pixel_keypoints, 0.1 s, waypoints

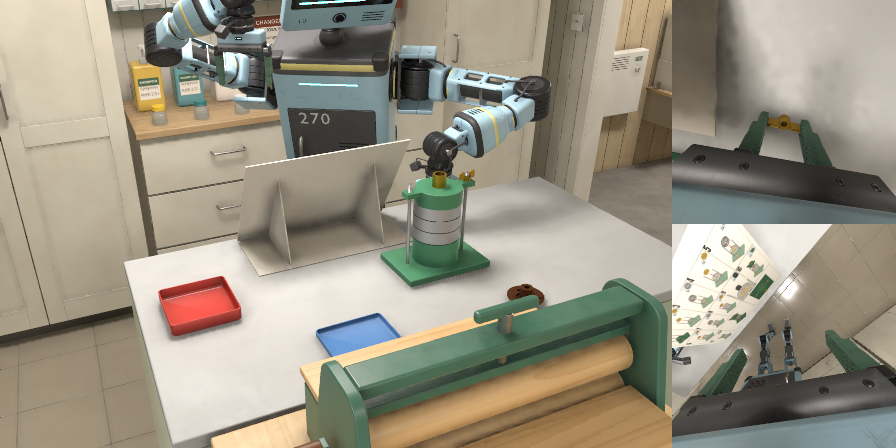R -226 -358 1600, 2 89 45, -98 -6 17, 110. L 268 -9 1734, 1 90 45, 91 -19 37, 43. Base. Camera 794, -2 -89 -45

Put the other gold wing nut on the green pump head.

R405211500434286500384284500 L601398482606459481590465483 B500500500
